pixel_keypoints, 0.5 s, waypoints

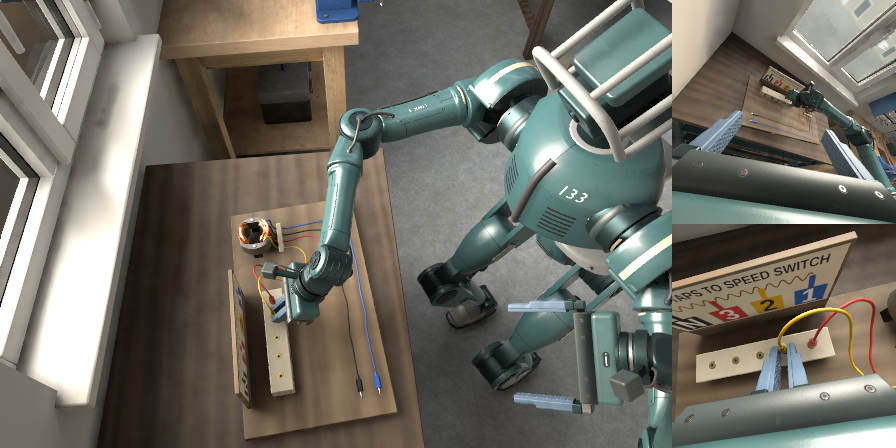R -120 184 1055, -53 52 67, -16 -83 53, 10. L 254 176 703, -82 9 56, -3 -99 12, 110. Base. Camera 1062, -5 -53 -85

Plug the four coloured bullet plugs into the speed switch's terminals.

R471601520444646521442633516 L782697500 B500500500
